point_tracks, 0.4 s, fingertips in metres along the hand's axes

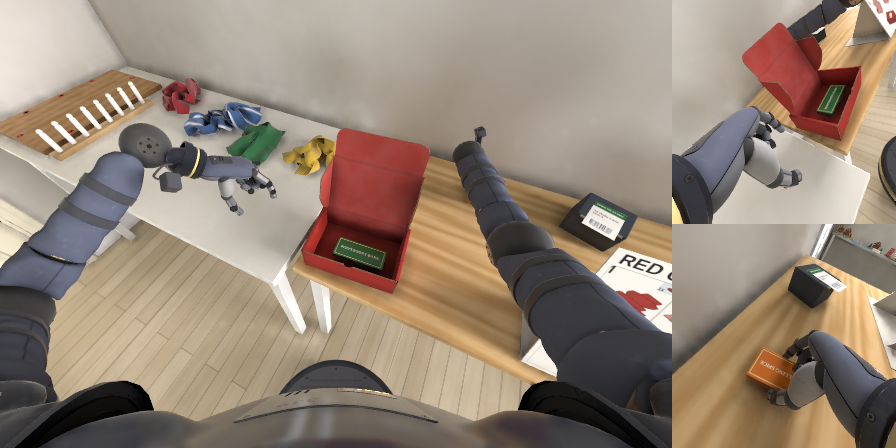R 464 -96 816, 12 31 94, 92 32 -22, 35, tips 15 12 125, 15 78 126, 7 44 74, -10 40 65, -22 39 59. L -184 -51 585, 21 63 75, -86 48 -16, 45, tips 15 -5 124, 15 -88 126, 7 -43 74, -10 -40 66, -21 -39 59. Base. Head 0 55. Camera 1431, 0 -57 -82
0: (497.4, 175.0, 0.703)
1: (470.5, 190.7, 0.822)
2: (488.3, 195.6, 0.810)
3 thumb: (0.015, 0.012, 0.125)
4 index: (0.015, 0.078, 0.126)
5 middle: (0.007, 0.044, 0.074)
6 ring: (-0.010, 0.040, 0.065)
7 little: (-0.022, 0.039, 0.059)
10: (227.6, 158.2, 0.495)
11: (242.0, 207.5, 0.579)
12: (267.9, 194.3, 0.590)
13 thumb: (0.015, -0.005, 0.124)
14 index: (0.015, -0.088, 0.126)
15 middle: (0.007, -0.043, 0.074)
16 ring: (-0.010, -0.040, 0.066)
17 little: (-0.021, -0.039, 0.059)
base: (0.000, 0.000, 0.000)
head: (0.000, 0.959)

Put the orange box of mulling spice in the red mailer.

0: (503.0, 170.0, 0.665)
1: (475.9, 187.9, 0.782)
2: (489.2, 191.0, 0.775)
3 thumb: (0.016, 0.025, 0.123)
4 index: (0.016, 0.064, 0.123)
5 middle: (0.007, 0.044, 0.068)
6 ring: (-0.010, 0.040, 0.061)
7 little: (-0.021, 0.039, 0.055)
10: (227.7, 158.1, 0.495)
11: (242.1, 207.5, 0.579)
12: (267.9, 194.3, 0.590)
16 ring: (-0.010, -0.040, 0.065)
17 little: (-0.021, -0.039, 0.058)
head: (-0.001, 0.959)
